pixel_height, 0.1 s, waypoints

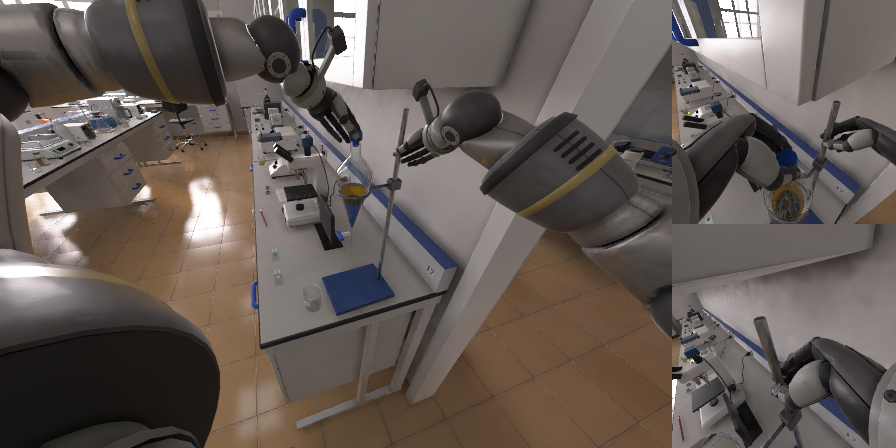R 145 162 513, -58 62 53, 67 0 74, 4, tips 13 31 103, 19 46 105, 4 49 105, -10 41 102, -24 43 92. L 40 113 476, 63 78 -4, -6 0 -100, 20, tips 13 -23 104, 17 -55 106, 3 -56 105, -10 -50 102, -23 -51 92. Camera 607, 0 58 82, 100 0 0

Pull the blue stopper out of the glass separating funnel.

R399151446500500500496t503525487i497484492m500489495r500500500l500500500 L355129502500504501486t500477492i500514495m500508497r500499500l500500500
